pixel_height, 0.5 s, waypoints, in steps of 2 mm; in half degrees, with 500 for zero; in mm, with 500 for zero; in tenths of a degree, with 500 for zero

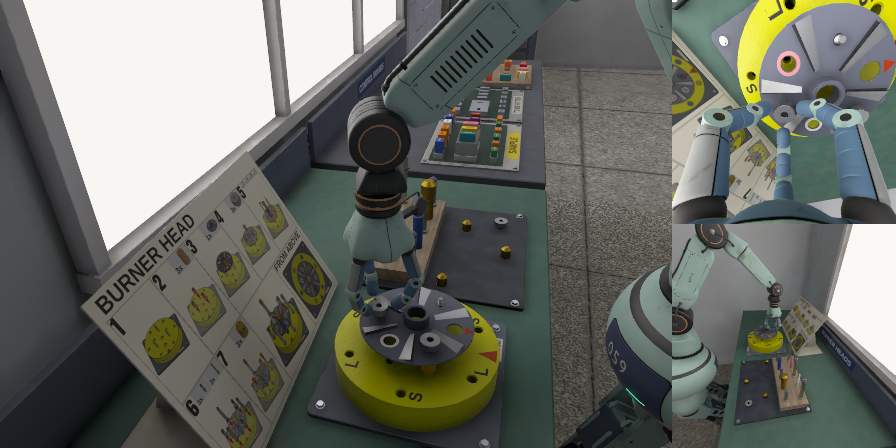R 38 473 580, 0 100 0, 27 0 -96, 34, tips 0 -25 146, 21 12 146, -22 12 146. Base. Camera 1448, -3 51 86, 100 5 0

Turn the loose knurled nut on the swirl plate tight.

R378301484500378500499t500500500i500500500m501499500
